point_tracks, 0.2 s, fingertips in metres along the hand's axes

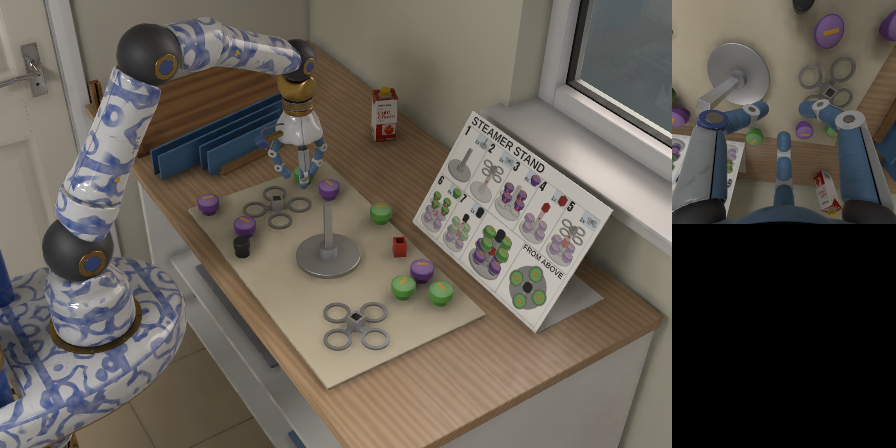R -70 -99 1769, 0 78 63, -21 -61 76, 41, tips 0 -29 146, 24 14 147, -24 14 147. Camera 1192, 0 -78 -63
0: (297.7, 121.1, 1.694)
1: (302.3, 181.8, 1.746)
2: (296.9, 164.3, 1.792)
3 thumb: (0.000, -0.029, 0.146)
4 index: (0.024, 0.014, 0.147)
5 middle: (-0.024, 0.014, 0.147)

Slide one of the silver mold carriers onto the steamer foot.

0: (285.0, 118.3, 1.737)
1: (289.6, 177.7, 1.789)
2: (285.1, 160.6, 1.835)
4 index: (0.025, 0.014, 0.147)
5 middle: (-0.025, 0.014, 0.147)
